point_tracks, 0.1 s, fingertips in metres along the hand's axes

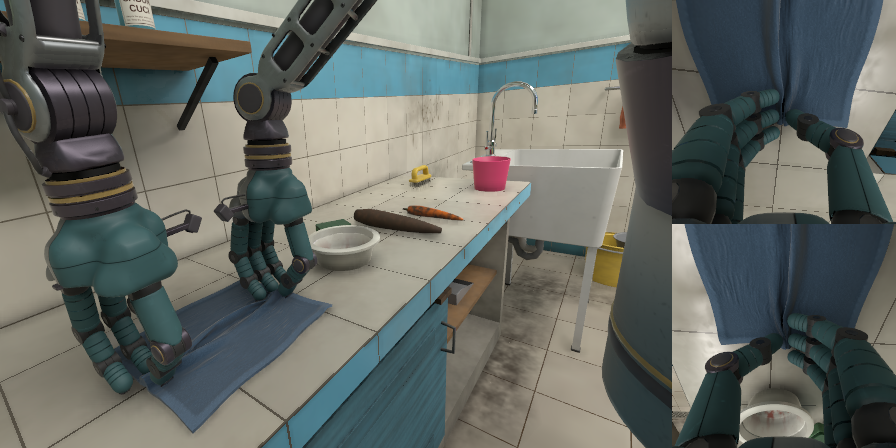R -114 119 682, 3 96 29, -83 -14 53, 8, tips 0 -17 229, 37 18 233, 0 20 233, -37 19 233. L -258 197 479, 8 93 36, 84 13 -53, 10, tips 0 18 229, 37 -20 233, 0 -21 233, -37 -20 233. Camera 343, -8 -95 -31
0: (273.3, 225.3, 0.647)
1: (283.5, 283.8, 0.674)
2: (273.0, 280.6, 0.689)
3 thumb: (0.000, -0.017, 0.229)
4 index: (0.037, 0.018, 0.233)
5 middle: (0.000, 0.020, 0.233)
6 ring: (-0.037, 0.019, 0.233)
10: (127.0, 289.6, 0.437)
11: (158.7, 366.5, 0.471)
12: (146.9, 359.1, 0.487)
13 thumb: (0.000, 0.018, 0.229)
14 index: (0.037, -0.020, 0.233)
15 middle: (0.000, -0.021, 0.233)
16 ring: (-0.037, -0.020, 0.233)

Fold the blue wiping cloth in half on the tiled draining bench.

0: (273.4, 225.8, 0.647)
1: (282.6, 284.0, 0.676)
2: (274.0, 281.3, 0.688)
3 thumb: (0.000, -0.014, 0.229)
4 index: (0.037, 0.016, 0.233)
5 middle: (0.000, 0.017, 0.233)
6 ring: (-0.037, 0.016, 0.233)
10: (127.1, 290.2, 0.437)
11: (157.7, 366.3, 0.473)
12: (147.9, 360.2, 0.486)
13 thumb: (0.000, 0.015, 0.228)
14 index: (0.037, -0.017, 0.233)
15 middle: (0.000, -0.018, 0.233)
16 ring: (-0.037, -0.018, 0.233)
